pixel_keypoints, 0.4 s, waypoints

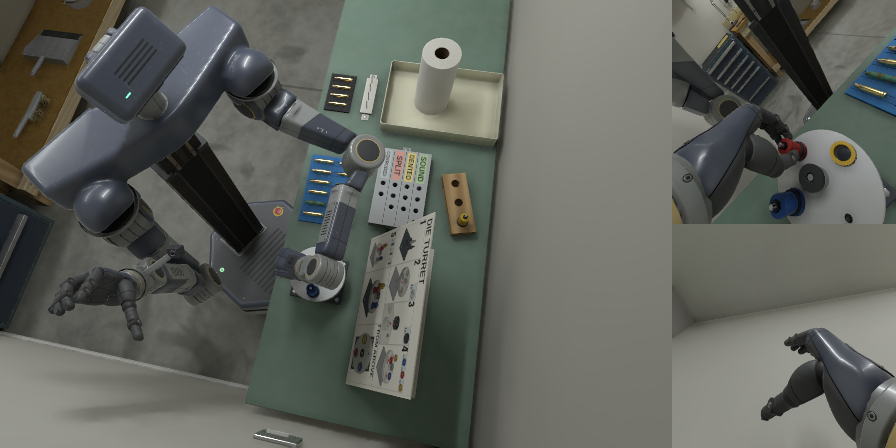R -345 141 668, 42 52 -75, -45 -60 -67, 96, tips 15 -12 123, 21 106 124, 4 106 125, -13 107 122, -28 104 102. L -107 115 1201, 6 33 94, 89 42 -20, 17, tips 22 -31 124, 24 -63 125, 5 -62 125, -10 -42 56, -22 -42 50. Base. Camera 1271, -6 -33 -94

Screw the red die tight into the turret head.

R271566500302661500241609500t500500500r500500500 L453544500463565501457557499t490479492i499510497m500510496r500500500l501501500 B500500500
